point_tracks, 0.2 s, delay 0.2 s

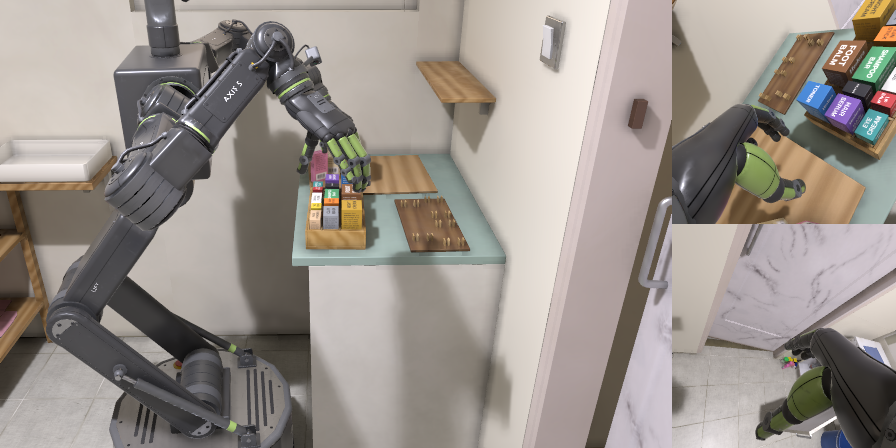R -6 -82 972, 0 90 45, 87 22 -44, 96, tips 15 -12 123, 21 106 124, 4 106 125, -13 107 122, -28 104 102. L 2 -209 1688, -1 89 45, -89 -22 41, 61, tips 15 -9 125, 23 -84 125, 6 -85 125, -10 -40 66, -22 -39 60. Base. Camera 708, 0 -89 -45
0: (331.6, 101.4, 0.918)
1: (301.7, 166.8, 0.997)
2: (362.9, 179.8, 0.947)
3: (0.015, -0.012, 0.123)
4: (0.021, 0.106, 0.124)
5: (0.004, 0.106, 0.125)
6: (-0.013, 0.107, 0.122)
7: (-0.028, 0.104, 0.102)
10: (336.1, 109.2, 1.633)
11: (323.4, 147.8, 1.704)
12: (348.4, 152.5, 1.671)
13: (0.015, -0.009, 0.125)
14: (0.023, -0.084, 0.125)
15: (0.006, -0.085, 0.125)
16: (-0.010, -0.040, 0.066)
17: (-0.022, -0.039, 0.060)
base: (0.000, 0.000, 0.000)

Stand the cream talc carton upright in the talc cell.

0: (331.5, 101.3, 0.918)
1: (301.6, 166.8, 0.997)
2: (362.7, 179.8, 0.947)
10: (332.3, 101.7, 1.711)
11: (319.3, 140.4, 1.771)
12: (345.7, 141.9, 1.759)
13: (0.016, -0.009, 0.125)
16: (-0.010, -0.040, 0.067)
17: (-0.021, -0.039, 0.060)
